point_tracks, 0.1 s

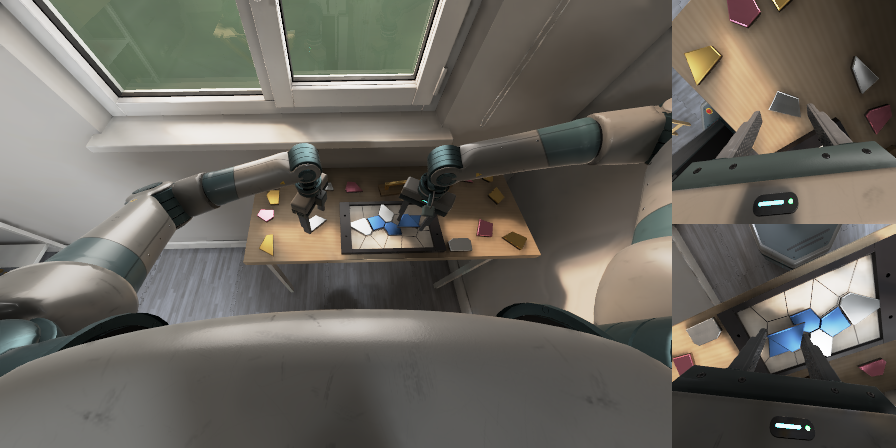R 243 -8 723, 1 46 89, -87 -43 23, 64. L -71 -18 745, 0 47 88, 43 -80 42, 85. Base. Camera 700, 0 -47 -88
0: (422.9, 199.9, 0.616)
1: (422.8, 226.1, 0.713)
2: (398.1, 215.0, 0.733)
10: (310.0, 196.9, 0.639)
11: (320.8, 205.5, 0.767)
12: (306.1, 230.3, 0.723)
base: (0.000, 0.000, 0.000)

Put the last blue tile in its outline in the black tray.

0: (398.0, 211.4, 0.599)
1: (399.6, 235.8, 0.697)
2: (377.6, 225.8, 0.714)
10: (308.2, 197.5, 0.644)
11: (319.0, 205.9, 0.772)
12: (304.7, 230.7, 0.727)
base: (0.000, 0.000, 0.001)
